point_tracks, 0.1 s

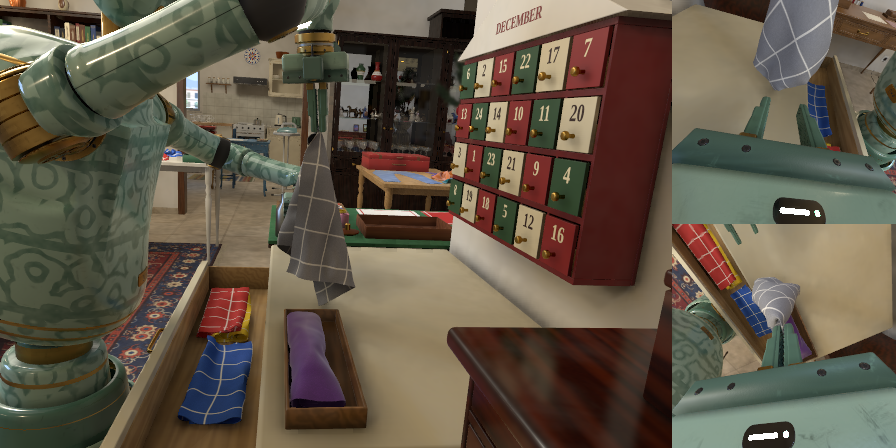R -31 -176 860, 3 97 26, 99 0 -12, 3. L -63 15 1085, 8 61 -79, -99 -3 -12, 38. Base. Camera 1118, 6 -98 -21
0: (314.7, 53.3, 0.829)
1: (311.1, 124.5, 0.861)
2: (324.1, 124.1, 0.858)
10: (305.7, 199.5, 1.180)
11: (294.4, 229.3, 1.082)
12: (320.0, 229.9, 1.089)
base: (0.000, 0.000, 0.000)

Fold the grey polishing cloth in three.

0: (318.3, 52.4, 0.827)
1: (311.5, 123.3, 0.863)
2: (325.4, 123.6, 0.858)
